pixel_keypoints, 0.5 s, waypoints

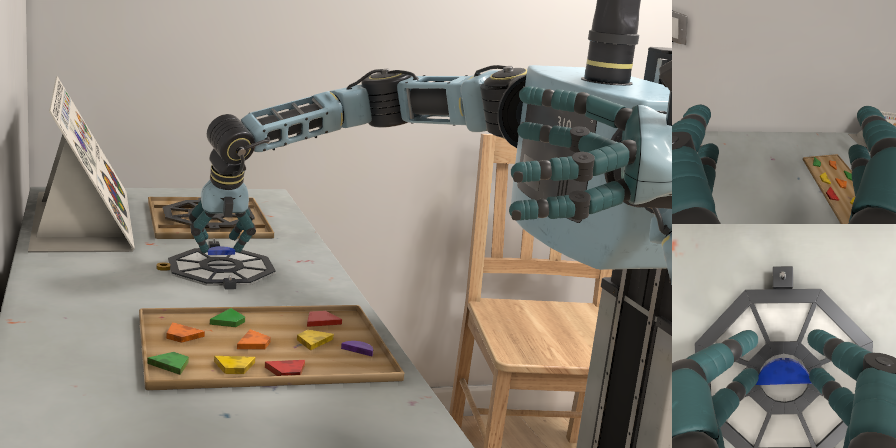R -214 30 1758, -15 80 58, 97 0 26, 38, tips 19 -28 130, 19 26 130, -19 30 131, -19 -31 131. L 168 -64 820, -98 -6 21, 20 -57 79, 112, tips 19 66 131, 19 -66 131, -19 -66 131, -19 66 131. Base. Camera 585, 7 -96 -28

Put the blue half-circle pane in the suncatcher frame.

R389455502368534502402533502i500500500m500496499r500504500 L836398500695334500688450500 B500500500
